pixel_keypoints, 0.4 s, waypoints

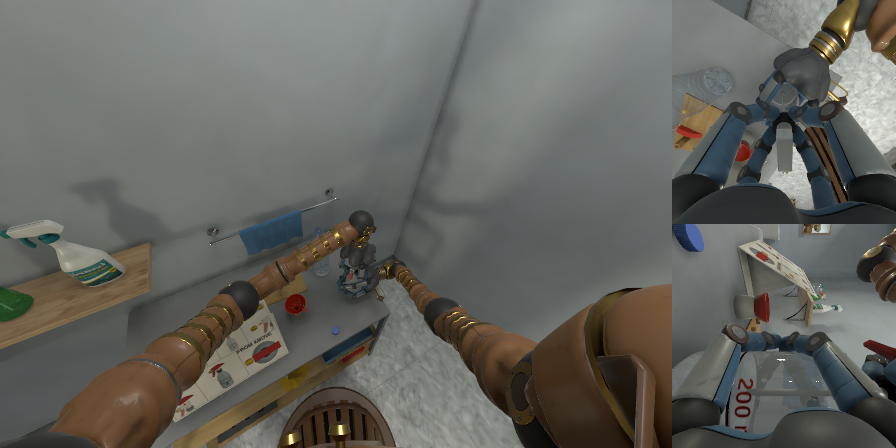R 18 268 984, -95 21 -21, -20 -98 -7, 4, tips 0 -18 174, 5 -4 173, -4 6 173, -20 2 171. L 84 181 920, 2 65 76, 99 -14 10, 26, tips 0 22 179, 22 0 179, 0 -23 178, -23 0 179. Base. Camera 1038, 0 -68 -74

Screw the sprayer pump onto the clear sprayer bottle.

R528579500504591500503587501t500510495i482504488m505481487r511499495 L521543509523565507516567509t500480488i471502481m499527484r528501483 B500500500
